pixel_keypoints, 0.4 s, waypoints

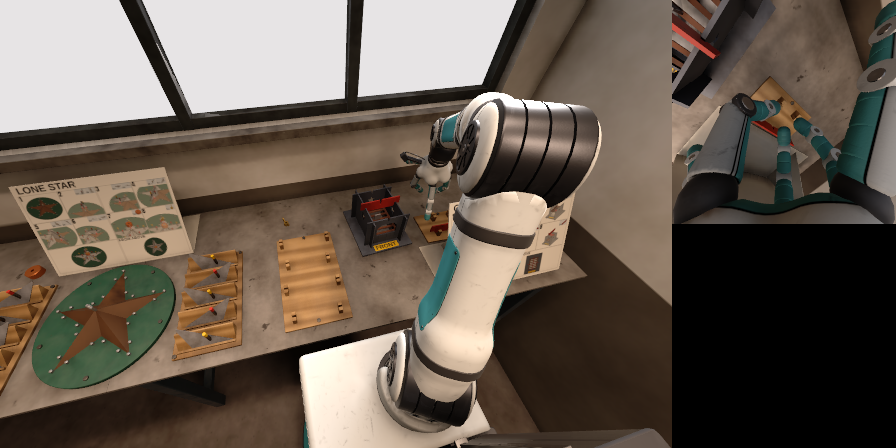R 311 -123 856, 12 41 90, 98 -18 -5, 26, tips 0 -21 146, 113 -37 129, 12 17 146, -12 17 147, -113 -37 129. Base. Camera 750, 0 -65 -76

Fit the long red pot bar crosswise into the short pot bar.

R608416513593449511603452505t500500500i500500500m500500500r500500500l500499501 B500500500
